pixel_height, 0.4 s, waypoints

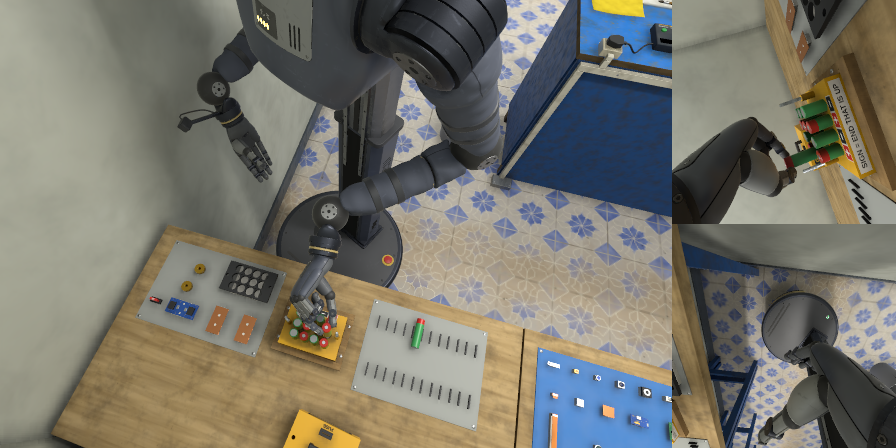R -200 776 526, 61 37 -70, -21 93 31, 96, tips 15 -12 123, 21 106 124, 4 106 125, -13 107 122, -28 104 102. L -28 732 130, 43 42 -80, 88 0 47, 5, tips 16 -33 124, 15 -61 125, 7 -45 63, -11 -43 56, -22 -42 51. Base. Camera 847, -1 90 44, 100 1 0

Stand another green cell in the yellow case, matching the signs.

R260171071 L325326094500500500495t501492498i502509497m500500501r500500500l501501501 B500500500
